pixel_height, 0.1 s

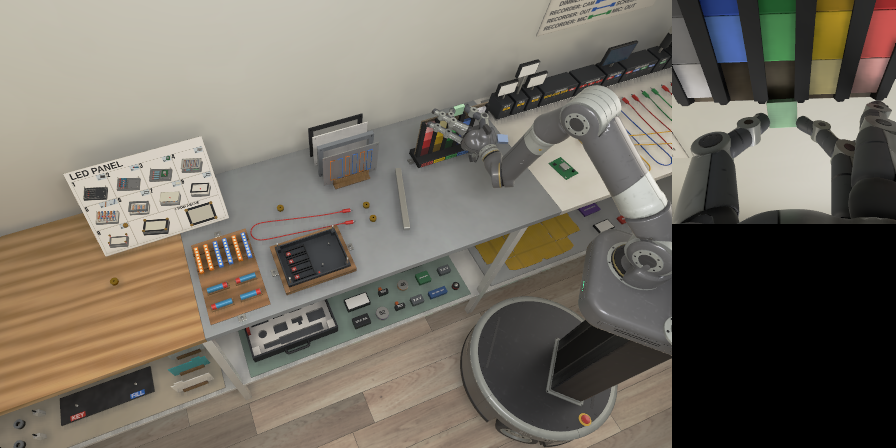R 428 1111 1176, -36 -7 93, -93 -8 -37, 36, tips 0 -32 176, 30 111 168, 0 27 178, -30 109 169. Base. Camera 1334, 0 84 54, 100 0 0

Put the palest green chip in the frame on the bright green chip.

R460111222499500502485t500505499i500505497m500493499r500500500 B500500500
